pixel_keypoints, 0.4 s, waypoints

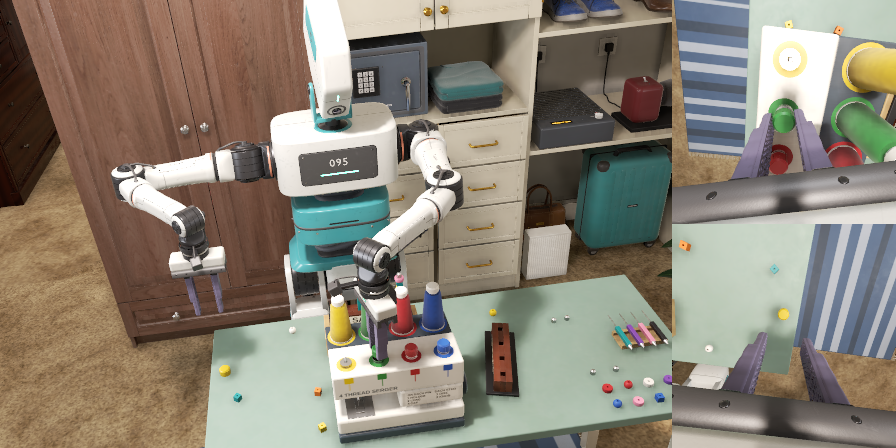R -321 212 1658, 8 84 53, -99 13 -4, 45. L 95 280 1475, 9 84 54, -35 -48 80, 28. Base. Camera 1270, -9 -84 -54

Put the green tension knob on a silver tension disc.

R364566500386620500360625500 L538627503538679500544696505
